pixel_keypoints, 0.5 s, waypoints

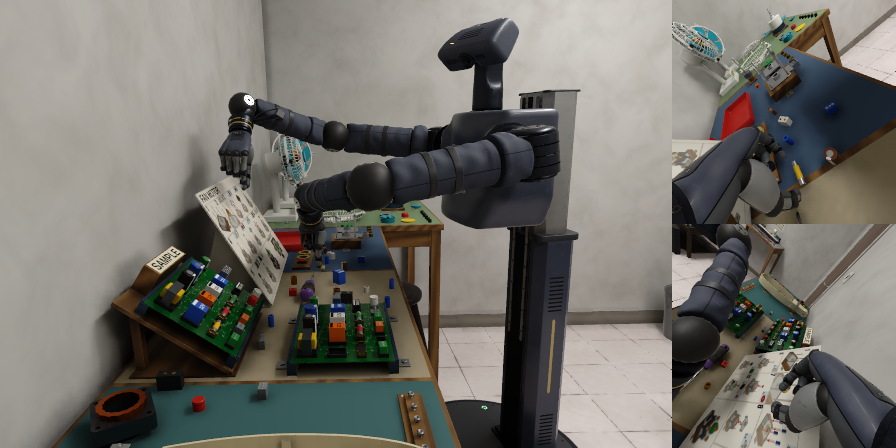R -230 -102 1148, 3 98 21, -2 21 -98, 8, tips 15 31 124, 15 63 126, 7 44 74, -10 40 66, -21 39 59. L -46 101 1281, 3 98 21, -2 21 -98, 30, tips 15 -16 124, 15 -78 125, 6 -44 74, -10 -40 66, -21 -39 60. Base. Camera 401, -3 -98 -21

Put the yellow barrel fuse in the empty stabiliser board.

R405367500t500500500i500500500m500500501r500500501l500500500 L484498500485563504486557498t500500500i500500501m500501499r500500500l500501500 B500500500
